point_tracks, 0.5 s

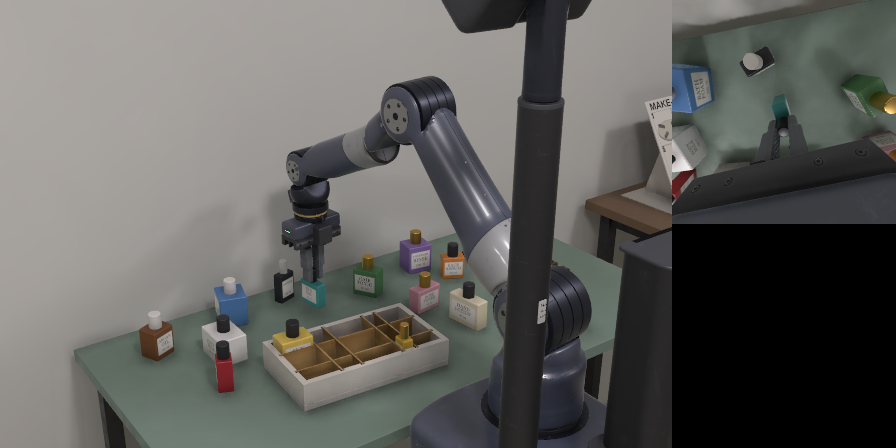R -45 97 1836, 2 92 39, 76 -27 59, 15. Base. Camera 899, -2 -92 -39
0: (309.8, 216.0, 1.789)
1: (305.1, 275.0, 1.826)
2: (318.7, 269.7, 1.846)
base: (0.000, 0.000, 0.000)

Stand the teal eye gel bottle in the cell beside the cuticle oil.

0: (350.1, 207.3, 1.679)
1: (346.9, 269.0, 1.721)
2: (355.9, 266.0, 1.731)
